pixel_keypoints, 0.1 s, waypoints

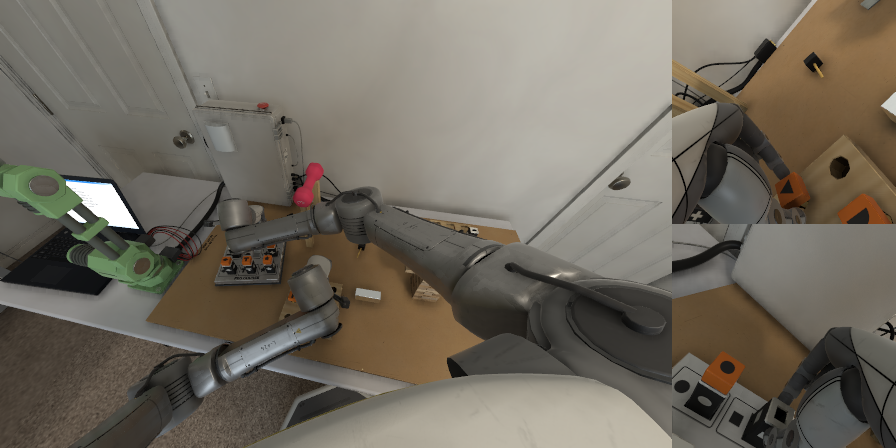R -292 25 818, -2 65 76, -2 -76 65, 11, tips 15 31 134, 16 68 135, 7 48 68, -11 46 60. L -55 181 691, -20 62 76, -22 73 -65, 18, tips 15 -27 134, 16 -74 135, 7 -47 80, -11 -44 71. Base. Head -18 48. Camera 700, 0 -67 -74

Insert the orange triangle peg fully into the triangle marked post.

R412475504420513508421506500t499514496i502487496m501500500r500500500 L487558501480592505483580496t500499500i500501500m500500500r500500500 B500500500 E501499
